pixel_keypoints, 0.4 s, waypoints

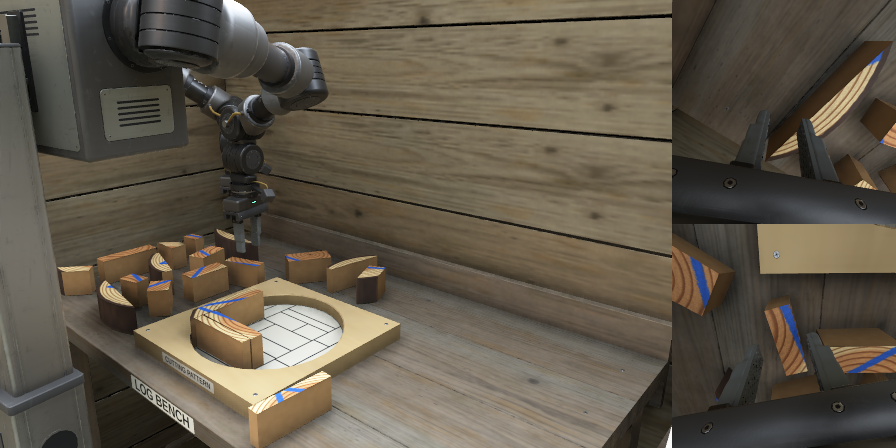R -209 48 1400, 2 96 29, -51 26 -82, 46. L -272 -25 1642, 1 96 29, -31 28 -91, 29. Base. Camera 556, -1 -96 -29

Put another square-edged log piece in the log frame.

R410456499421522499404534499 L401423499401489502407483497 B502500528
